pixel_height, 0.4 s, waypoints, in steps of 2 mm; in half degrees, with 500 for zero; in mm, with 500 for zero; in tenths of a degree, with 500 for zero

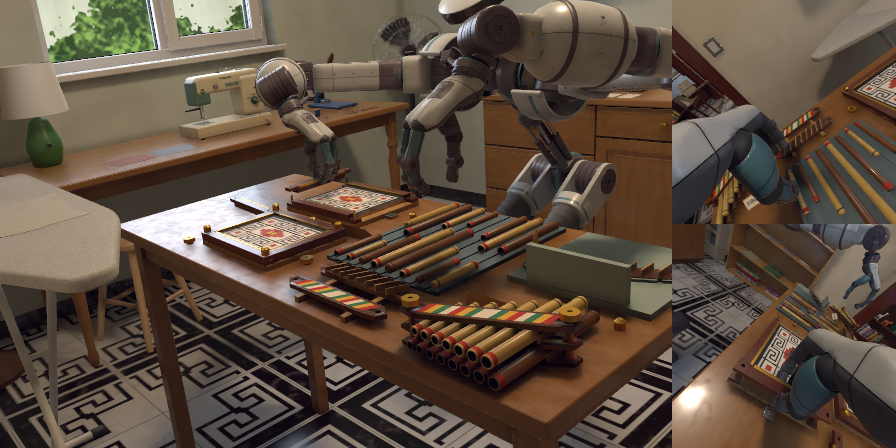R -76 396 1639, 0 100 0, 65 0 -76, 20, tips 21 37 153, 30 77 155, 5 78 154. L 139 288 1093, 0 100 0, 83 0 56, 58, tips 22 -19 153, 30 -97 155, 6 -97 155. Base. Camera 1265, -3 31 95, 99 10 0

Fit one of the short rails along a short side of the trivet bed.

R322177430500501500485t503513497i500492497m500495498 L434176489500500500499t500500500i500500500m500500500 B500500500
